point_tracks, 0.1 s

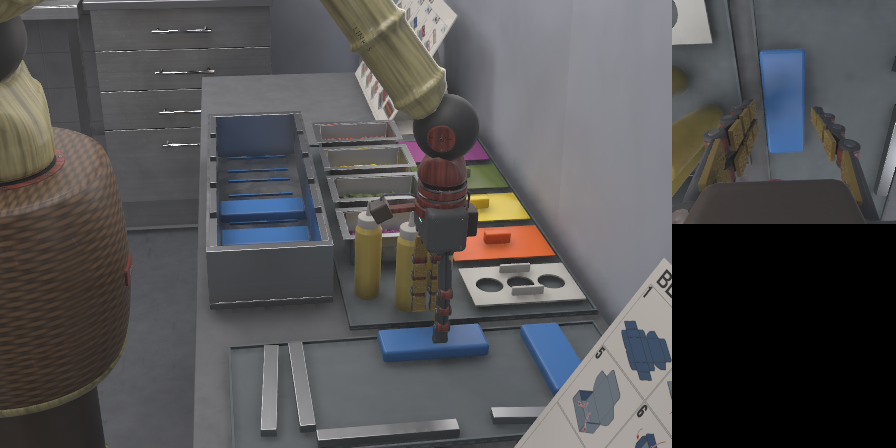R 136 125 1230, 0 88 47, 13 47 -87, 66. Base. Camera 749, 1 -88 -47
0: (437.9, 237.1, 1.173)
1: (426.0, 296.1, 1.268)
2: (440.1, 330.8, 1.192)
base: (0.000, 0.000, 0.000)

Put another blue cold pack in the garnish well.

0: (437.9, 252.7, 1.184)
1: (426.3, 310.0, 1.278)
2: (440.4, 345.2, 1.203)
